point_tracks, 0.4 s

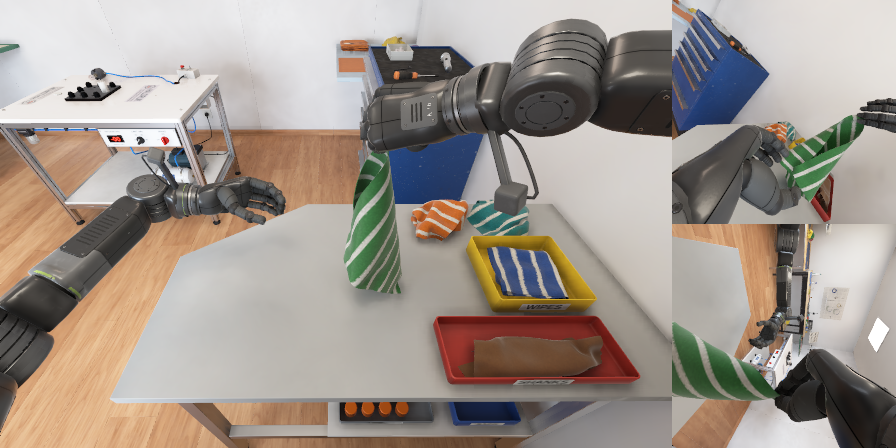R 71 -119 446, -6 -8 99, -100 5 -6, 0, tips 13 40 124, 20 49 125, 4 48 126, -13 48 121, -28 49 109. L -127 -28 570, 85 47 -24, -50 58 -64, 44, tips 15 -17 125, 21 -76 125, 4 -76 125, -13 -77 122, -27 -78 109. Base. Head 0 40. Camera 574, 0 -73 -68
0: (406.5, 124.0, 0.327)
1: (388.8, 143.7, 0.447)
2: (375.7, 144.3, 0.446)
3: (0.013, 0.040, 0.124)
4: (0.020, 0.049, 0.125)
5: (0.004, 0.048, 0.126)
6: (-0.013, 0.048, 0.121)
7: (-0.028, 0.049, 0.109)
10: (221.7, 181.5, 0.599)
11: (257.7, 218.1, 0.550)
12: (279.3, 199.6, 0.591)
13: (0.015, -0.017, 0.125)
14: (0.021, -0.076, 0.125)
15: (0.004, -0.076, 0.125)
16: (-0.013, -0.077, 0.122)
17: (-0.027, -0.078, 0.109)
base: (0.000, 0.000, 0.000)
head: (0.001, 0.697)

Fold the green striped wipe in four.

0: (406.3, 125.0, 0.327)
1: (388.1, 144.5, 0.447)
2: (375.0, 145.1, 0.446)
3: (0.017, 0.063, 0.115)
4: (0.020, 0.037, 0.121)
5: (0.005, 0.041, 0.122)
6: (-0.013, 0.047, 0.121)
10: (221.7, 181.4, 0.599)
11: (257.8, 218.0, 0.550)
12: (279.3, 199.6, 0.591)
15: (0.004, -0.077, 0.125)
17: (-0.027, -0.079, 0.109)
